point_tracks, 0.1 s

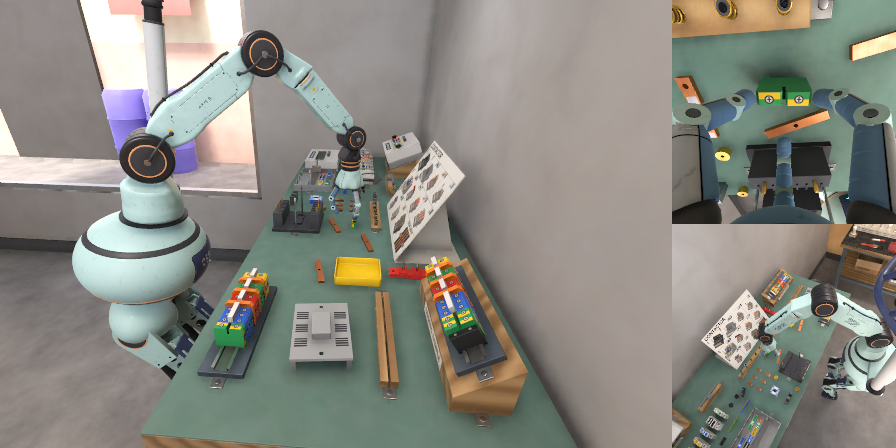R 45 -45 1130, -1 90 44, -61 34 -71, 67, tips 0 -41 147, 36 21 147, -36 21 146. Base. Camera 1328, 1 -90 -44
0: (349.1, 176.5, 1.078)
1: (355.3, 206.1, 1.161)
2: (340.5, 213.9, 1.099)
3: (0.000, -0.041, 0.147)
4: (0.036, 0.021, 0.147)
5: (-0.036, 0.021, 0.146)
base: (0.000, 0.000, 0.000)

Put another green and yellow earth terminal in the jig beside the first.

0: (348.9, 179.7, 1.083)
1: (354.4, 209.4, 1.163)
2: (341.3, 216.5, 1.108)
3: (0.000, -0.035, 0.146)
4: (0.027, 0.016, 0.145)
5: (-0.028, 0.016, 0.145)
